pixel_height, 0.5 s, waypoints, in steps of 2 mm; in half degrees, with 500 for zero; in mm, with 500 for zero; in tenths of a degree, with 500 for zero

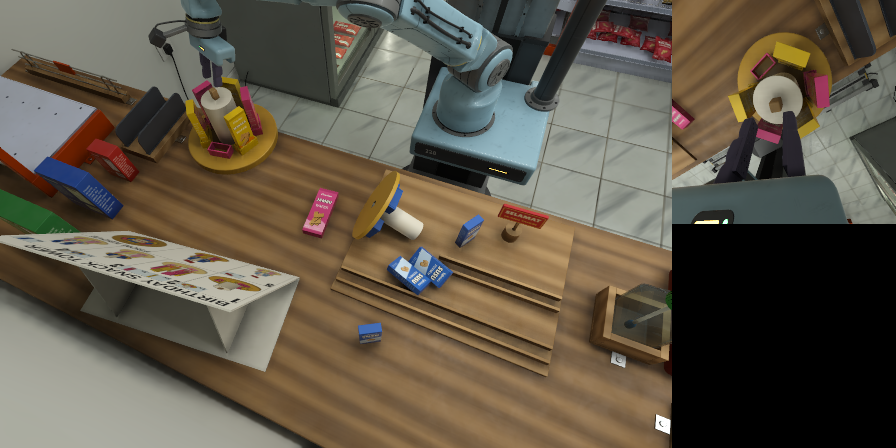R -320 559 693, -22 95 -22, -70 0 72, 31. Base. Camera 1604, -6 87 48, 100 7 0

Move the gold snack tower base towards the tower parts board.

R212089503500500500500 B500500500
